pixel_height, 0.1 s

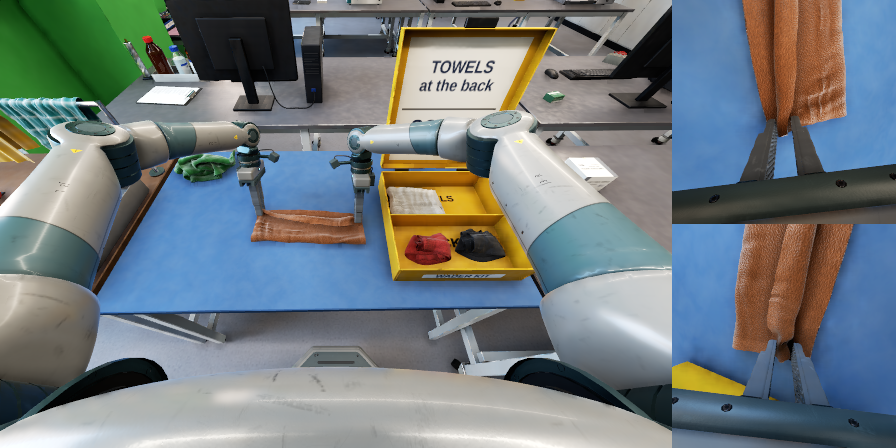R 77 630 477, 0 92 -39, 0 39 92, 22. L -272 630 508, 0 93 -37, 0 -37 -93, 20. Base. Head 0 54. Camera 658, 0 82 58, 100 0 0

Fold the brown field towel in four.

R356211029507500500500 L260206029505500501500 B500500500
